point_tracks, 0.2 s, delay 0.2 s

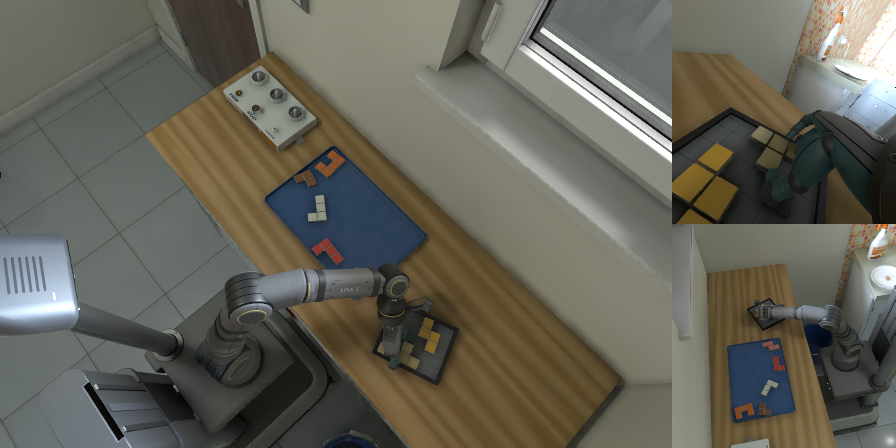R 164 312 1061, 40 51 76, -43 84 -33, 32, tips 13 9 92, 13 70 95, 5 38 52. Base. Camera 1119, 0 -37 -93
0: (386.5, 335.6, 0.970)
1: (405.8, 340.7, 1.070)
2: (397.8, 360.7, 1.053)
3: (0.013, 0.009, 0.092)
4: (0.013, 0.070, 0.095)
5: (0.005, 0.038, 0.052)
base: (0.000, 0.000, 0.000)

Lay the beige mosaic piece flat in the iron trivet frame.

0: (382.5, 328.8, 0.944)
1: (402.2, 330.7, 1.048)
2: (396.8, 352.9, 1.029)
3: (0.011, 0.007, 0.093)
5: (0.005, 0.037, 0.055)
